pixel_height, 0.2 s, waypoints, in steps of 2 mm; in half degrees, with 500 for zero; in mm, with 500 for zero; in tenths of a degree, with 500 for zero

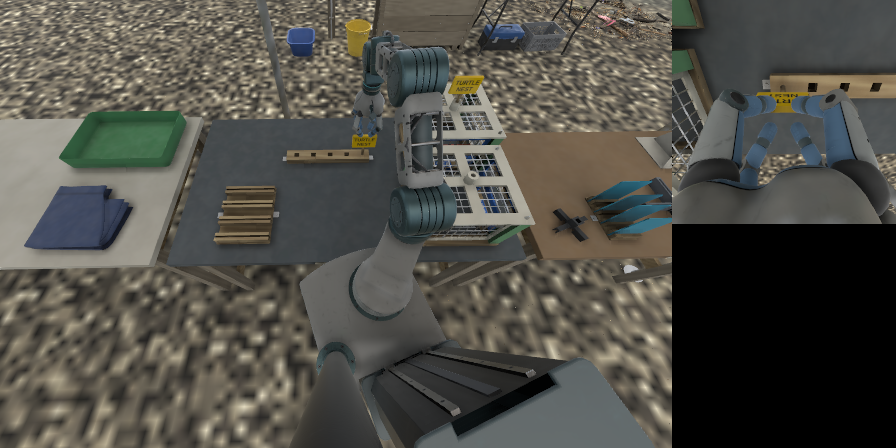R 117 632 726, 0 100 0, -72 0 70, 35, tips 0 -28 157, 27 0 157, 0 27 157, -27 0 157. Base. Camera 1534, 0 90 44, 100 0 0

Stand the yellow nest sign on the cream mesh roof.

R364129449500500500501t500500500i500500500m500500500r500500500 B500500500
